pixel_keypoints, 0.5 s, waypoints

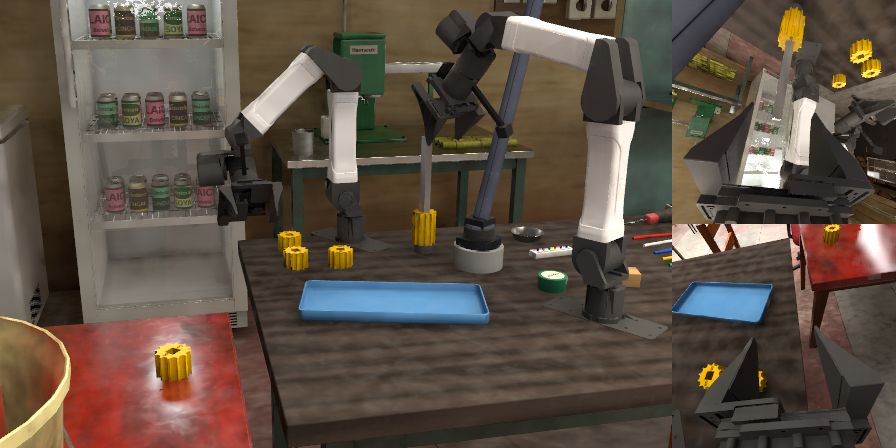R -153 -25 1456, 22 71 -67, -96 5 -26, 75. L 216 -172 1503, -36 57 74, -81 19 -55, 75. Camera 509, 0 -96 -29

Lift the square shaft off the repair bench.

R411418500444477500395481500 L637306503589374503624364503
